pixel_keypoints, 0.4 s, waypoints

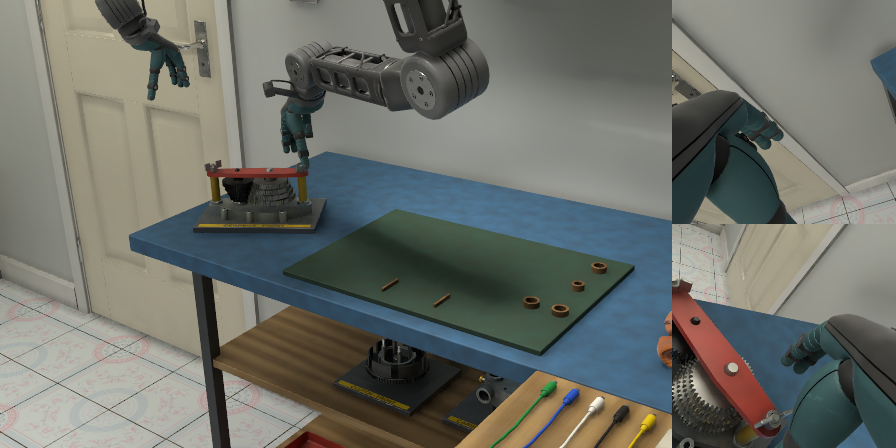R -75 -135 1750, 6 92 38, -28 -35 89, 96, tips 14 -9 124, 24 102 125, 7 104 126, -10 41 65. L -368 -297 1982, 5 92 39, -46 37 -81, 96, tips 15 12 123, 21 -106 124, 4 -106 125, -13 -107 122. Base. Camera 1473, -5 -92 -38

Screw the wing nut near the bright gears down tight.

R479258478492363478474342479t501497499i500503499m500502499r500500500 L326215500 B500500500
